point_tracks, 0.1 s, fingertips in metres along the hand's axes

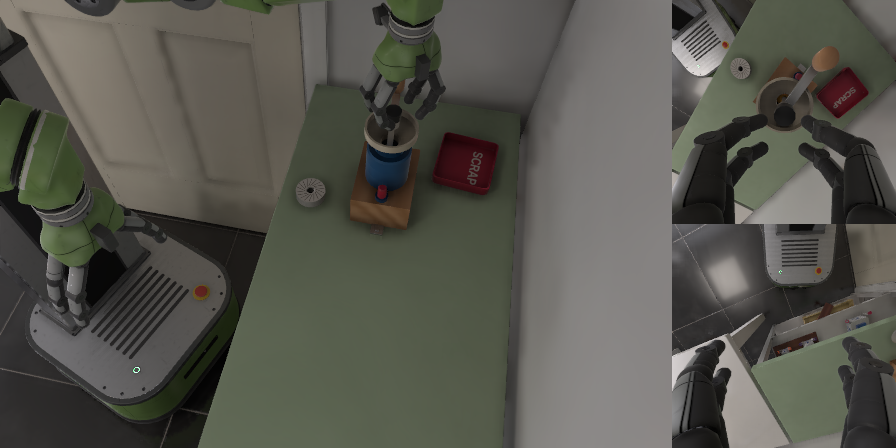R -299 61 772, 1 54 84, 53 -71 45, 126, tips 18 -74 147, 18 74 147, -18 74 147, -18 -74 147. L 100 -178 900, 0 54 84, 91 -36 22, 36, tips 18 26 147, 18 -26 146, -18 -26 146, -18 26 146. Base. Camera 918, 0 -54 -84
0: (76.9, 219.7, 0.671)
1: (70.8, 311.3, 0.739)
2: (148.4, 229.2, 0.805)
3 thumb: (0.018, -0.074, 0.147)
4 index: (0.018, 0.074, 0.147)
5 middle: (-0.018, 0.074, 0.147)
6 ring: (-0.018, -0.074, 0.147)
10: (407.0, 47.6, 0.799)
11: (414.8, 103.1, 0.907)
12: (383.1, 114.3, 0.894)
13 thumb: (0.018, 0.026, 0.147)
14 index: (0.018, -0.026, 0.146)
15 middle: (-0.018, -0.026, 0.146)
16 ring: (-0.018, 0.026, 0.146)
base: (0.000, 0.000, 0.000)

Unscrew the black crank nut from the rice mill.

0: (76.7, 219.6, 0.671)
1: (70.7, 311.3, 0.739)
2: (148.4, 229.2, 0.805)
10: (400.6, 50.1, 0.801)
11: (411.5, 111.6, 0.901)
12: (375.3, 109.9, 0.903)
